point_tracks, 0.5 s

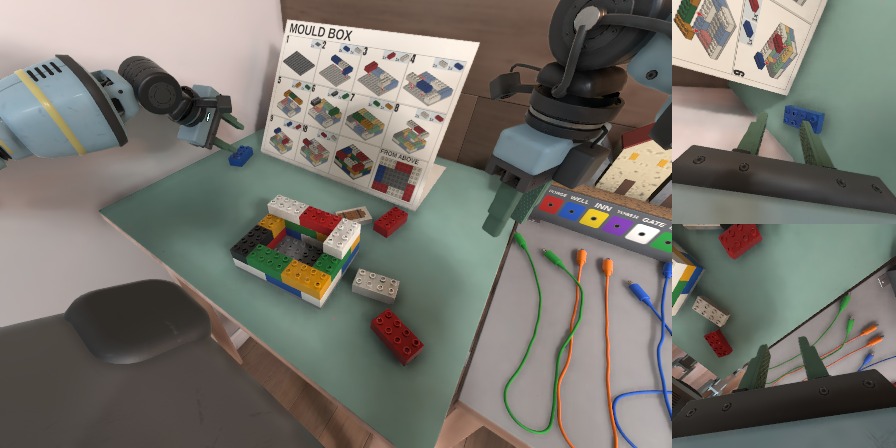R 216 -7 360, -1 73 68, 87 -33 37, 41. L -237 -202 663, 32 12 94, -28 96 -2, 45. Base. Head 38 43. Camera 371, 0 -73 -69
0: (558.1, 125.8, 0.278)
1: (490.4, 225.4, 0.349)
2: (521.4, 209.9, 0.371)
10: (192.4, 111.0, 0.550)
11: (229.1, 149.4, 0.662)
12: (237.2, 122.7, 0.663)
base: (0.000, 0.000, 0.000)
head: (0.655, 0.757)

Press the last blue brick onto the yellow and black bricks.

0: (558.0, 125.8, 0.278)
1: (490.3, 225.4, 0.349)
2: (521.3, 209.9, 0.371)
10: (196.4, 107.4, 0.554)
11: (229.4, 148.3, 0.666)
12: (240.9, 123.1, 0.668)
head: (0.654, 0.757)
